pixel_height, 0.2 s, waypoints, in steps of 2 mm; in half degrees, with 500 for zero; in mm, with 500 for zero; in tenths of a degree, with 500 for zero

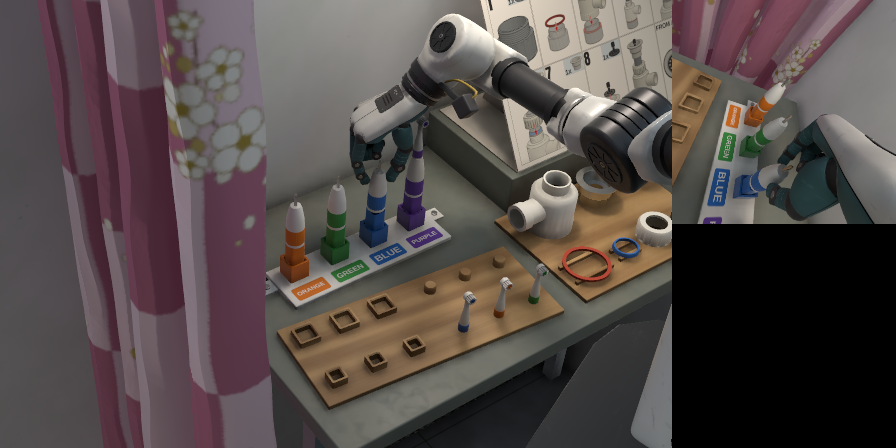R 94 1000 1245, -1 100 -1, -98 -1 -21, 13, tips 16 26 124, 15 63 125, 7 45 69, -10 42 62, -21 40 55. Base. Camera 1930, 2 66 75, 100 -4 0

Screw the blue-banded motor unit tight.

R375174465500500500501t491500500i508501500m500500500r500500499l500500500 B500500500
